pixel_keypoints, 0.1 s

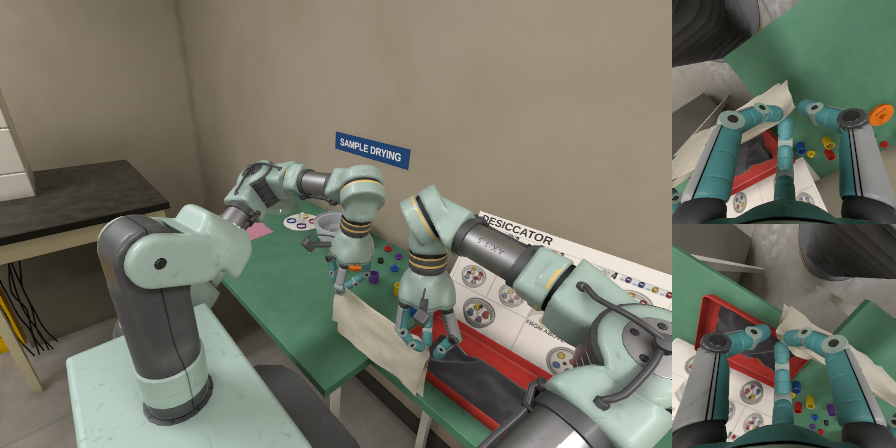R 157 210 578, 6 94 34, -65 -21 73, 12, tips 0 -26 147, 10 3 142, -6 0 143. L 18 137 719, -12 84 53, -64 -48 61, 13, tips 0 27 147, 11 -4 142, -5 0 141. Base. Camera 616, 3 -90 -44

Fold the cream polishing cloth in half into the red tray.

R589587500592680508583672492t500500500i494499497m507499496 L515526500505588495510596505t500500500i493501497m507502496 B502492500
